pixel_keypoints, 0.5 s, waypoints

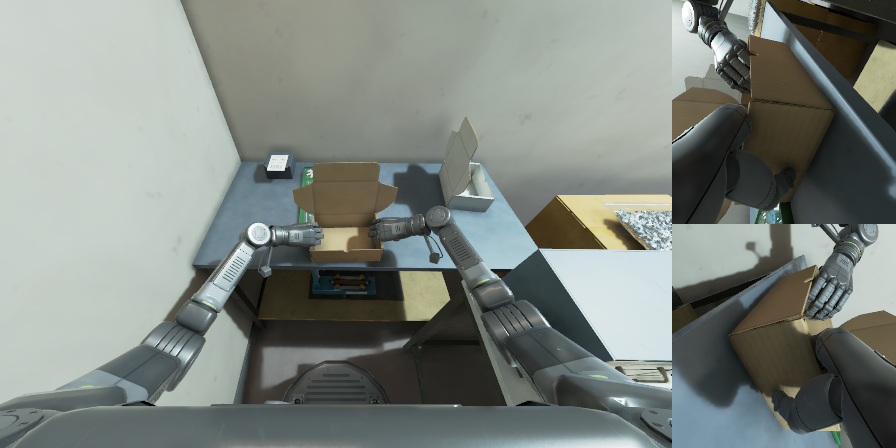R 149 49 791, -25 19 95, -96 5 -26, 4, tips 15 41 121, 19 60 124, 4 60 124, -12 59 122, -29 61 109. L -83 54 788, 20 4 98, -98 2 20, 4, tips 14 -40 121, 20 -59 124, 4 -59 124, -13 -61 121, -28 -62 109. Base. Head 0 50. Camera 664, 0 -64 -76

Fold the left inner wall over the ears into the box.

R558513504542520501539521504t502521491i500487495m500497499r500496498l500499500 L464516505474521501478521503t504478490i500510497m500505498r500501500l501501500 B500500500
